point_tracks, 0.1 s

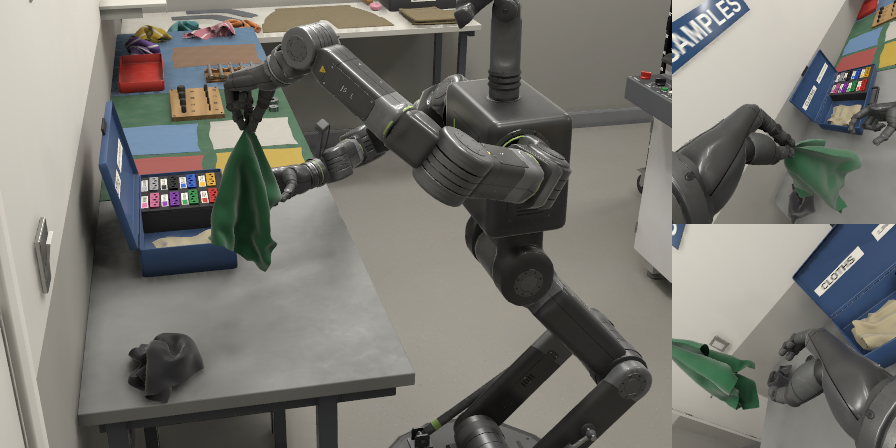R -142 -57 1821, -18 49 -86, -98 -6 18, 52, tips 15 13 125, 24 80 125, 6 80 126, -10 40 66, -22 39 60. L -157 -181 1587, -20 81 56, 82 45 -36, 0, tips 15 -37 126, 24 -49 125, 8 -52 127, -10 -43 56, -22 -42 51. Base. Camera 1808, -1 -90 -44
0: (279.4, 169.7, 1.923)
1: (282.8, 196.1, 1.814)
2: (248.7, 194.3, 1.827)
3: (0.015, 0.013, 0.125)
4: (0.024, 0.080, 0.125)
5: (0.006, 0.080, 0.126)
6: (-0.010, 0.040, 0.066)
7: (-0.022, 0.039, 0.060)
10: (256.7, 59.8, 1.521)
11: (251.0, 123.4, 1.584)
12: (242.2, 118.8, 1.591)
13: (0.015, -0.037, 0.126)
14: (0.024, -0.049, 0.125)
15: (0.008, -0.052, 0.127)
16: (-0.010, -0.043, 0.056)
17: (-0.022, -0.042, 0.051)
base: (0.000, 0.000, 0.000)

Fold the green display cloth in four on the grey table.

0: (273.8, 175.8, 1.922)
1: (279.8, 200.0, 1.812)
2: (245.2, 198.8, 1.821)
4: (0.024, 0.081, 0.125)
7: (-0.021, 0.040, 0.059)
10: (256.9, 55.5, 1.513)
11: (250.1, 118.5, 1.579)
12: (241.9, 113.4, 1.587)
13: (0.018, -0.069, 0.114)
14: (0.020, -0.037, 0.120)
15: (0.005, -0.038, 0.119)
17: (-0.021, -0.042, 0.051)
